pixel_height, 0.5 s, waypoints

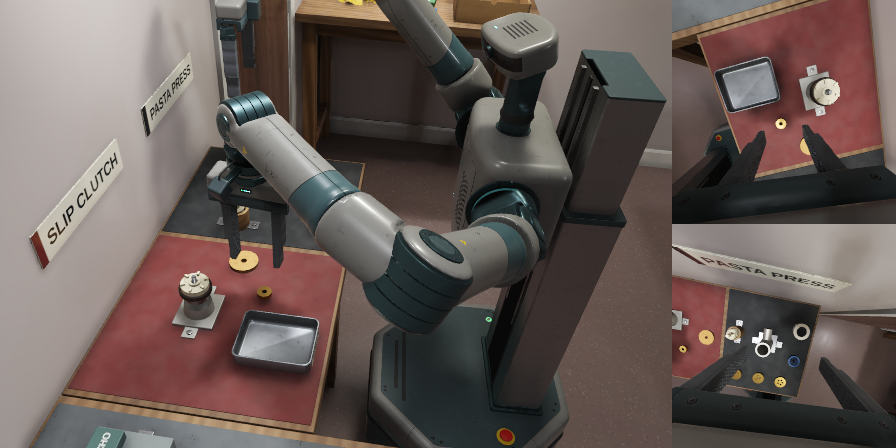R -176 518 1095, 0 100 0, 10 0 100, 128. L -112 661 712, 0 100 1, -97 -1 25, 66. Base. Camera 770, 2 64 77, 100 -4 0

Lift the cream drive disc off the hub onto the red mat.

R240075252 L190263116500500500499 B500500500
